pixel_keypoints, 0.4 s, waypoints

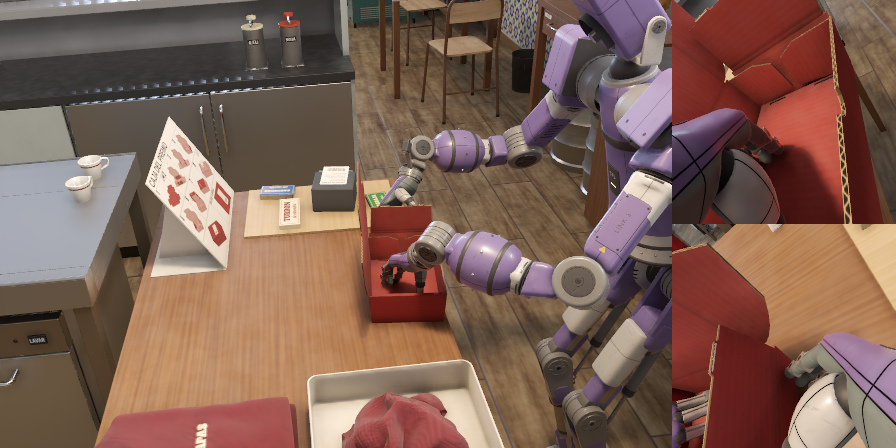R 164 5 1643, 20 79 -57, -81 47 36, 96, tips 15 -13 123, 21 106 124, 4 106 126, -13 107 122. L 165 158 1523, -3 87 49, 44 45 -77, 96, tips 15 12 123, 21 -106 124, 4 -105 125, -12 -107 122. Base. Camera 1764, -6 -86 -52

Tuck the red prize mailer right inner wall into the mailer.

R564452482584503479545522495t500500500i500499500m500500500r500500500 L573538504584624501557587502t500499500i500500500m499495502 B500500500
